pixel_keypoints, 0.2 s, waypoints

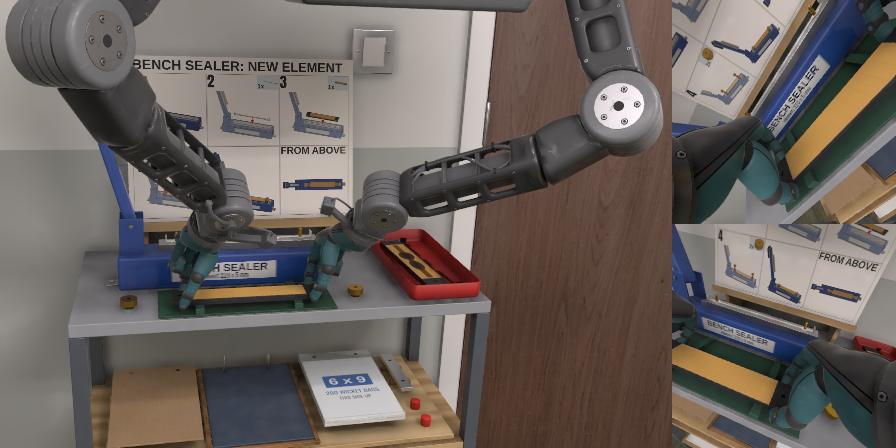R -40 105 1269, -39 90 20, -24 -30 92, 23, tips 15 20 124, 16 72 125, 6 44 72, -10 40 64. L -245 113 1220, -40 89 21, 23 32 -92, 22, tips 15 -21 124, 15 -73 125, 6 -44 72, -10 -40 63. Base. Camera 504, 4 -95 -29

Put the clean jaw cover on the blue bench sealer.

R503469496477570502474561491t501509499i501493499m500500495r500500495 L375476496348581502348571491t501491499i501507499m500500495r500500496 B500500500
